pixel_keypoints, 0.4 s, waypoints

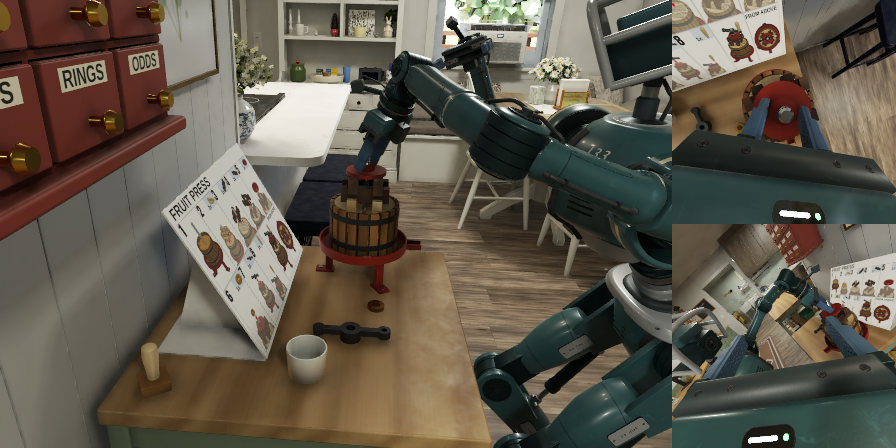R 299 -401 1208, -38 42 -82, -84 21 50, 110. L 65 -129 1038, -36 73 59, 59 -31 74, 41. Base. Camera 550, 2 -92 -40

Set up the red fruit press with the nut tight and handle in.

L555330497540399500522409493 B500500500
